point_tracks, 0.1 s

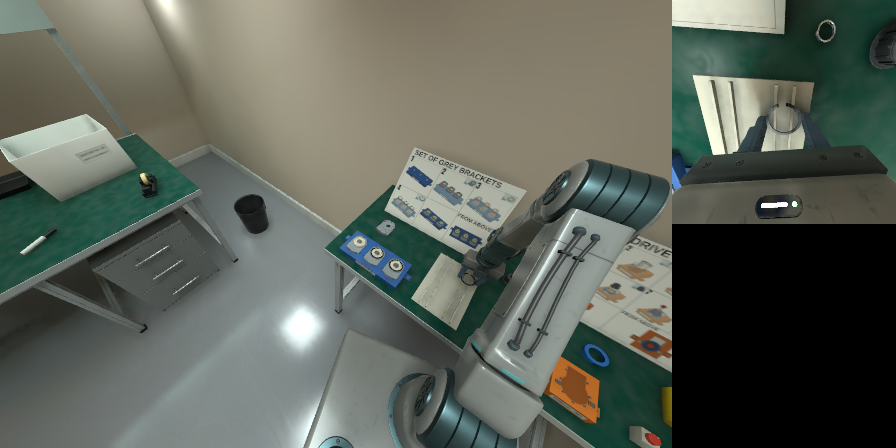R 483 196 812, 0 65 76, 85 41 -34, 51. Base. Camera 768, 0 -65 -76
0: (485.4, 259.9, 0.720)
1: (458.2, 272.4, 0.824)
2: (478.7, 281.9, 0.800)
base: (0.000, 0.000, 0.000)

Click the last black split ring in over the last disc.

0: (486.0, 259.1, 0.716)
1: (459.5, 272.1, 0.819)
2: (478.3, 280.9, 0.797)
